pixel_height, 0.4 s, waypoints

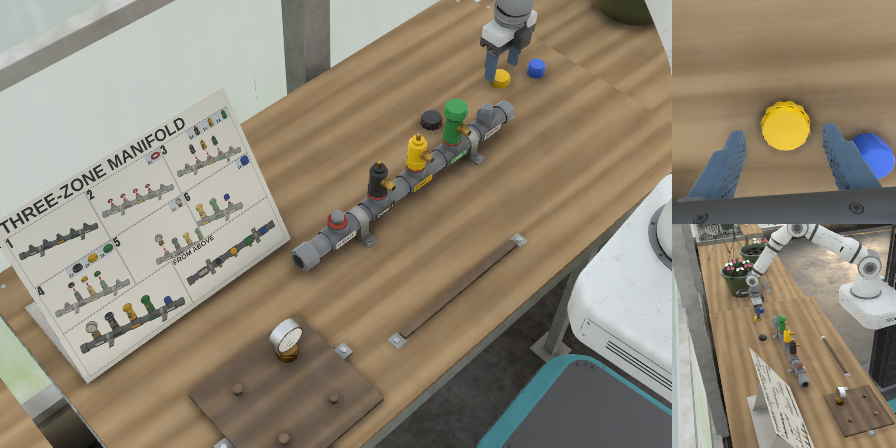R 332 1186 1327, 0 100 0, 74 0 68, 60. Base. Camera 1228, 0 79 61, 100 0 0

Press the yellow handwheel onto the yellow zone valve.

R499074018 B500500500
